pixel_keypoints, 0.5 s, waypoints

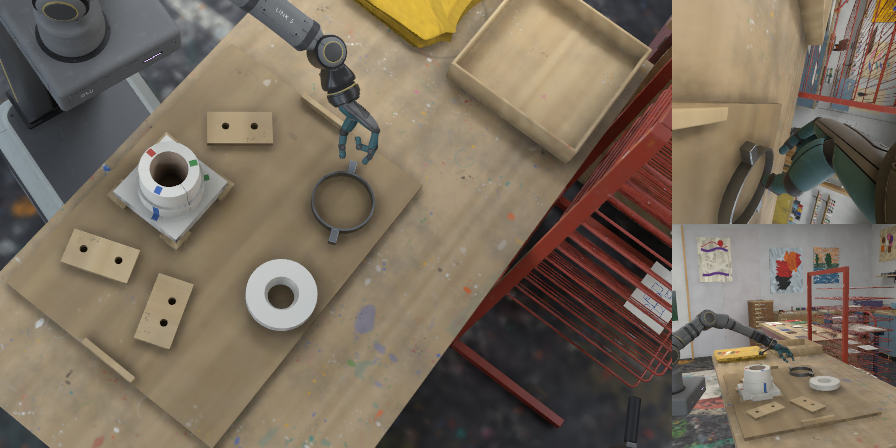R 37 -134 1951, -26 90 36, 96 26 3, 20, tips 13 16 105, 13 62 105, 5 37 62. Base. Camera 1847, 12 -33 -94

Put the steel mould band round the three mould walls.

R532328520508408520524415519t500500500i500500500m500500500 B500500500
